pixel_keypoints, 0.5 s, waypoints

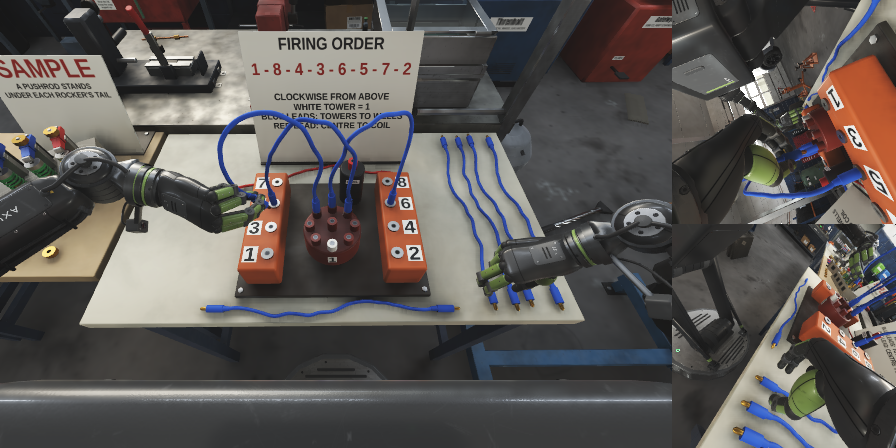R 320 121 537, 1 54 84, -100 0 1, 40, tips 15 19 124, 24 74 125, 6 74 125, -10 40 66, -21 39 59. L -140 -41 484, 77 -27 58, -58 -68 44, 6, tips 17 -35 124, 22 -58 125, 6 -53 126, -10 -44 56, -22 -42 50. Base. Head 0 57. Camera 1428, 0 -54 -84

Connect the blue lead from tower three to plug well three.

R704553501680593501649593500t500500499i500501500m500500500r500500500l500500499 L344482484417457499422469504t502466484i498517493m499518490r500501501l500500500 B500500500
